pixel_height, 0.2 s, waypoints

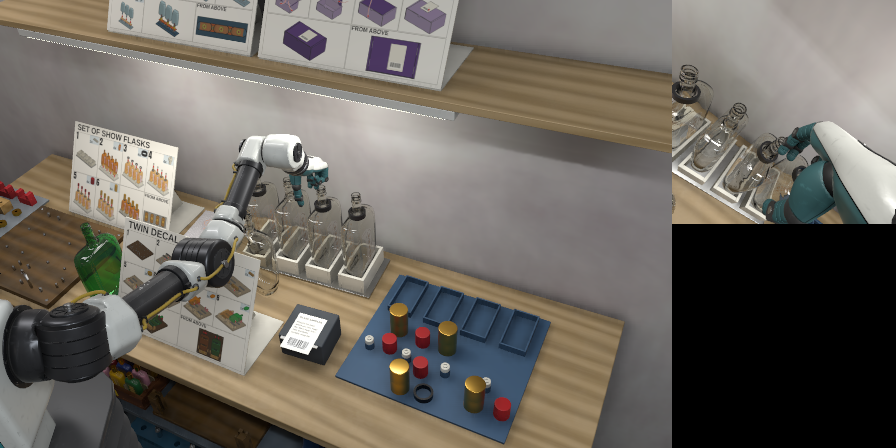R -152 1002 1306, 0 100 0, 39 0 92, 57, tips 15 11 125, 24 83 125, 7 83 125, -10 40 66, -22 39 59. Base. Camera 1328, -5 65 76, 100 8 0

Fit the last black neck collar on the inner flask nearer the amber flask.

R313202310500503500499t500499500i500500500m500501500r500500500l500500500 B500500500
